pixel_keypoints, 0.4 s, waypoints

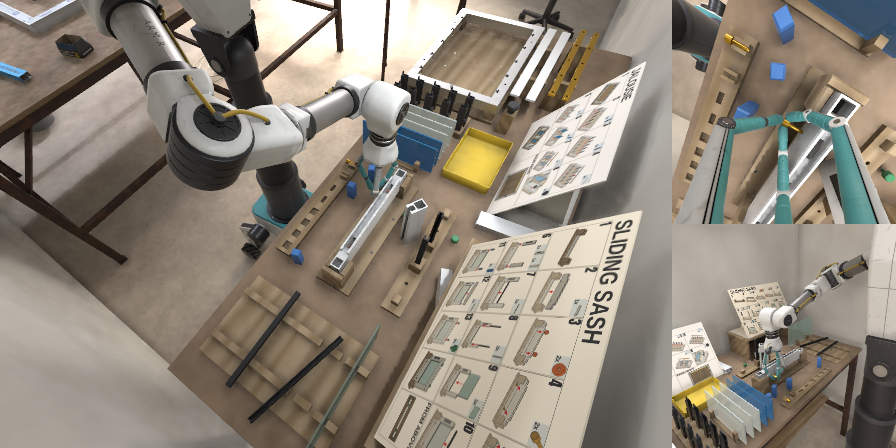R 107 -99 903, 1 47 88, 82 50 -28, 8, tips 0 -8 198, 11 4 199, -11 4 199. Base. Camera 1590, -7 -50 -86

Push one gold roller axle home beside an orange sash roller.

R541404495535443495540447497t500501500i492499498m506499499 B500500500
